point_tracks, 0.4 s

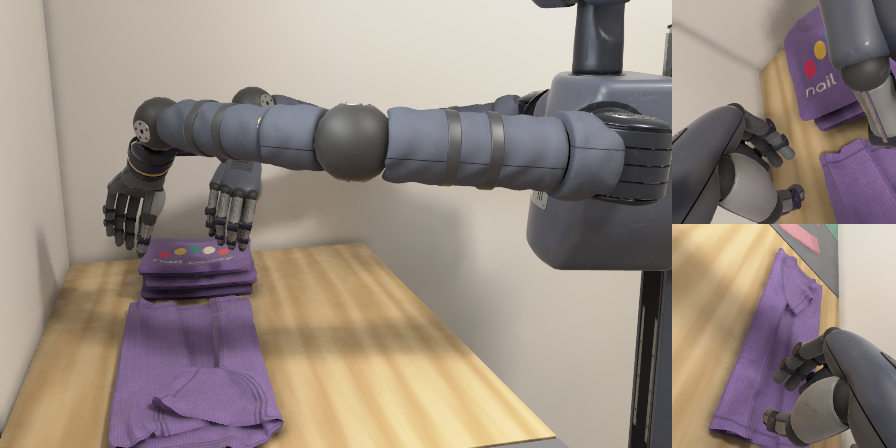R -151 23 1227, -16 96 22, 3 23 -97, 26, tips 15 26 125, 21 67 125, 4 67 125, -13 68 122, -28 70 109. L -303 31 1197, -17 97 15, 39 21 -90, 26, tips 15 -26 124, 21 -67 125, 4 -67 125, -13 -68 122, -28 -70 109. Base. Camera 1226, -2 -97 -23
0: (249.5, 163.2, 1.200)
1: (240.7, 234.0, 1.249)
2: (238.0, 241.1, 1.204)
3: (0.015, 0.026, 0.125)
4: (0.021, 0.067, 0.125)
5: (0.004, 0.067, 0.125)
6: (-0.013, 0.068, 0.122)
7: (-0.028, 0.070, 0.109)
10: (149.5, 166.7, 1.179)
11: (141.2, 246.7, 1.176)
12: (136.3, 239.8, 1.217)
13: (0.015, -0.026, 0.124)
14: (0.021, -0.067, 0.125)
15: (0.004, -0.067, 0.125)
16: (-0.013, -0.068, 0.122)
17: (-0.028, -0.070, 0.109)
base: (0.000, 0.000, 0.000)

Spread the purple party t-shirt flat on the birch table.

0: (246.0, 166.0, 1.201)
1: (237.7, 236.6, 1.250)
2: (234.8, 243.8, 1.206)
5: (0.004, 0.068, 0.125)
10: (146.3, 170.4, 1.181)
11: (138.5, 250.4, 1.178)
12: (133.6, 243.4, 1.219)
